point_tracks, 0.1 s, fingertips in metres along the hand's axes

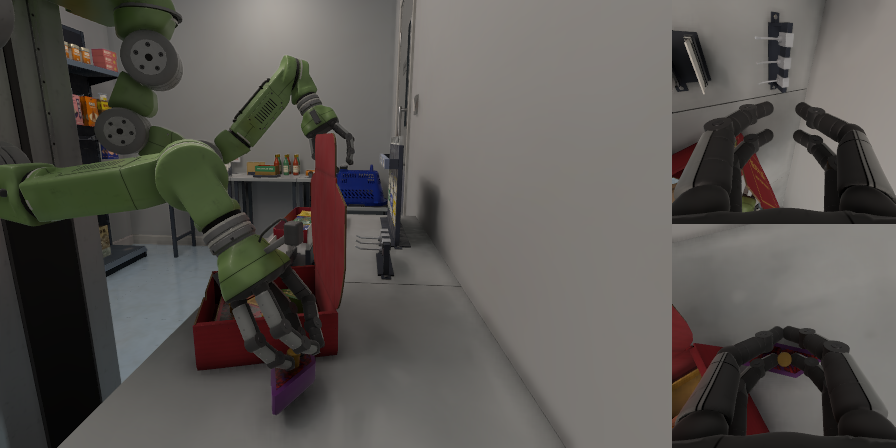R -42 151 446, 54 84 0, -33 21 -92, 0, tips 18 -7 146, 18 6 146, -18 14 147, -18 -14 147. L 13 -150 896, 48 88 -2, 87 -48 -13, 24, tips 18 20 147, 18 -20 147, -18 -20 147, -18 20 147. Base. Camera 1083, 1 -97 -23
0: (248.2, 263.8, 0.446)
1: (304.2, 341.8, 0.455)
2: (297.4, 350.3, 0.437)
3 thumb: (0.018, -0.007, 0.146)
4 index: (0.018, 0.006, 0.146)
5 middle: (-0.018, 0.014, 0.147)
6 ring: (-0.018, -0.014, 0.147)
10: (317.2, 119.8, 0.899)
11: (348.2, 157.7, 0.894)
12: (332.8, 166.5, 0.899)
13 thumb: (0.018, 0.020, 0.147)
14 index: (0.018, -0.020, 0.147)
15 middle: (-0.018, -0.020, 0.147)
16 ring: (-0.018, 0.020, 0.147)
base: (0.000, 0.000, 0.000)

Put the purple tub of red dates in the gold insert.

0: (272.7, 258.7, 0.423)
1: (330.8, 341.0, 0.433)
2: (324.7, 350.1, 0.414)
3 thumb: (0.018, -0.004, 0.145)
4 index: (0.018, 0.002, 0.144)
5 middle: (-0.018, 0.008, 0.145)
6 ring: (-0.018, -0.007, 0.144)
10: (317.4, 120.0, 0.899)
11: (348.4, 157.8, 0.894)
12: (333.0, 166.7, 0.899)
15 middle: (-0.018, -0.021, 0.147)
